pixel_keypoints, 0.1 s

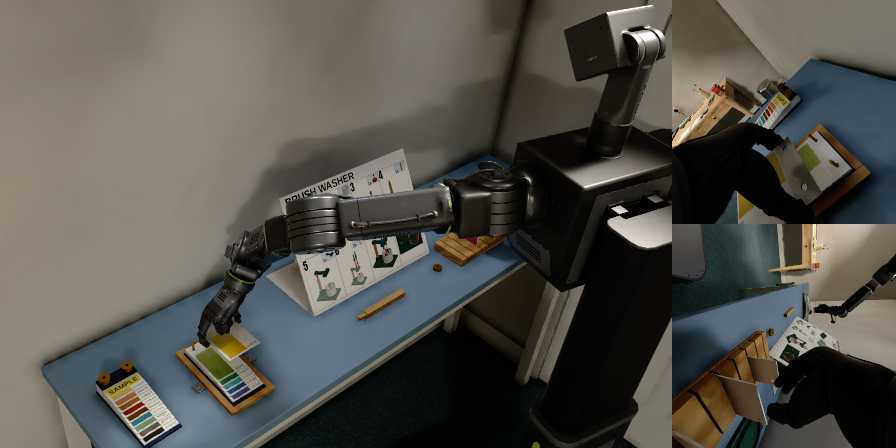R 447 -36 1902, -54 25 80, -72 35 -60, 20, tips 13 23 105, 20 55 106, 5 56 106, -8 34 55, -18 33 49. L -246 228 1484, 2 78 63, 73 -44 52, 75, tips 13 4 104, 20 -85 105, 5 -83 106, -9 -36 48, -18 -34 44. Base. Camera 1157, 8 -81 -58

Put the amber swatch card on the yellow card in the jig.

R694461500665475502655484499t500500500i500500500m500500500r500500500l500500500 L372609510391659503360684507t500491502i500507501m500500500r500500500l500500500 B500500500
